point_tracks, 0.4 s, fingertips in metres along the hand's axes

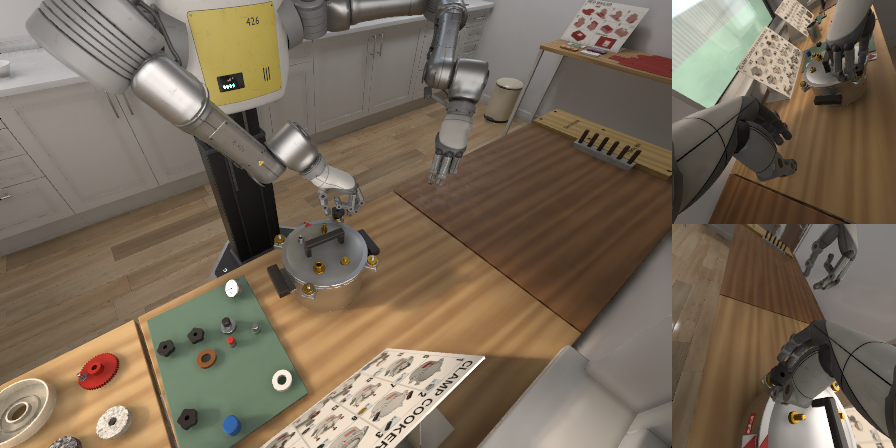R 7 -38 807, -2 71 70, 100 -5 8, 40, tips 14 22 134, 26 79 135, 7 79 135, -11 43 71. L 259 -128 800, -2 71 71, 30 -67 68, 32, tips 15 -27 135, 26 -74 136, 7 -75 136, -11 -43 71. Base. Camera 703, 2 -71 -71
0: (339.2, 170.0, 0.723)
1: (326.3, 208.9, 0.805)
2: (349.3, 207.9, 0.809)
3 thumb: (0.014, 0.022, 0.134)
4 index: (0.026, 0.079, 0.135)
5 middle: (0.007, 0.079, 0.135)
6 ring: (-0.011, 0.043, 0.071)
10: (448.4, 130.6, 0.715)
11: (436.1, 167.8, 0.817)
12: (434.6, 179.1, 0.782)
13 thumb: (0.015, -0.027, 0.135)
14 index: (0.026, -0.074, 0.136)
15 middle: (0.007, -0.075, 0.136)
16 ring: (-0.011, -0.043, 0.071)
base: (0.000, 0.000, 0.000)

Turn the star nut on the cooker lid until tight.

0: (338.8, 170.6, 0.721)
1: (331.4, 215.5, 0.788)
2: (343.3, 202.2, 0.824)
10: (448.4, 130.7, 0.715)
11: (436.1, 167.9, 0.817)
12: (434.6, 179.1, 0.782)
13 thumb: (0.014, -0.027, 0.134)
15 middle: (0.007, -0.075, 0.135)
